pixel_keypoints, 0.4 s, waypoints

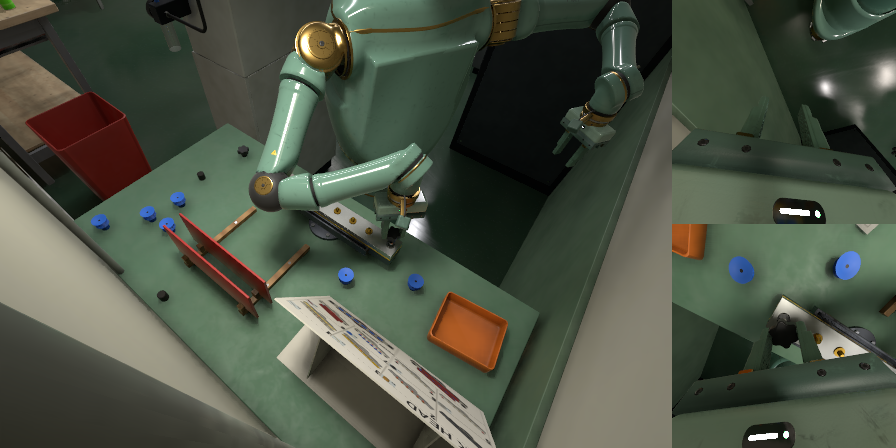R 141 21 825, -2 66 75, -99 7 -9, 34. L 632 -188 923, -2 59 81, -31 -77 55, 42. Base. Camera 1657, 2 -58 -81

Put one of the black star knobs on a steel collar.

R563466506559516503551516506 L754343500 B500500500
